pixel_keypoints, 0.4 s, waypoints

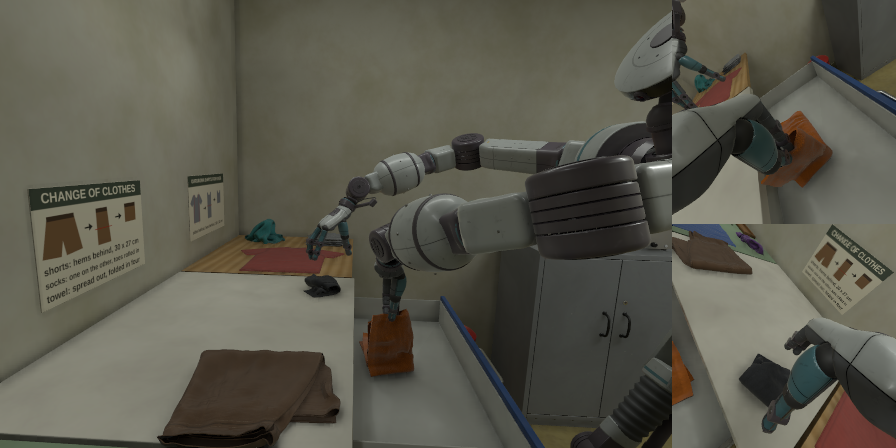R -16 103 1322, -3 99 16, -85 5 -52, 119, tips 21 -14 152, 30 130 154, 6 130 154. L 151 238 1014, -3 99 16, -6 16 -98, 0, tips 21 -46 153, 31 -62 155, 7 -62 154. Base. Camera 1291, 2 -99 -16

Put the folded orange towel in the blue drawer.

R496492500t500500500i500500500m500500500 L553576611551637594551634593t505464484i497524488m500511494
